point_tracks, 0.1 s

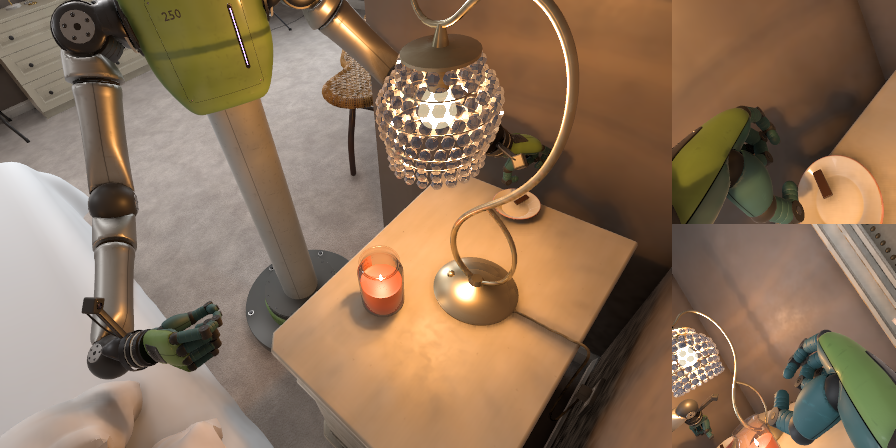R -184 139 624, 82 -47 32, 43 15 -89, 6, tips 17 32 106, 18 62 108, 6 43 74, -9 41 66, -21 39 60. L 455 -116 918, 35 59 72, -86 51 1, 29, tips 16 -16 107, 16 -77 107, 6 -43 74, -10 -41 64, -22 -40 58. Camera 1465, -15 -68 -71
0: (149.5, 351.3, 0.586)
1: (220.4, 306.0, 0.635)
2: (223.1, 311.6, 0.612)
3: (0.017, 0.032, 0.106)
4: (0.018, 0.062, 0.108)
5: (0.006, 0.043, 0.074)
6: (-0.009, 0.041, 0.066)
7: (-0.021, 0.039, 0.060)
10: (525.5, 136.5, 0.831)
11: (516.3, 179.6, 0.918)
12: (534.1, 169.1, 0.918)
13: (0.016, -0.016, 0.107)
14: (0.016, -0.077, 0.107)
15: (0.006, -0.043, 0.074)
16: (-0.010, -0.041, 0.064)
17: (-0.022, -0.040, 0.058)

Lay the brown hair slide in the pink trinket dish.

0: (149.5, 351.3, 0.586)
1: (220.4, 306.0, 0.635)
2: (223.1, 311.7, 0.612)
3: (0.017, 0.031, 0.106)
4: (0.018, 0.063, 0.108)
6: (-0.009, 0.041, 0.065)
10: (527.7, 118.2, 0.810)
11: (517.9, 164.1, 0.897)
12: (536.2, 153.3, 0.897)
14: (0.017, -0.078, 0.107)
15: (0.006, -0.044, 0.074)
16: (-0.010, -0.041, 0.065)
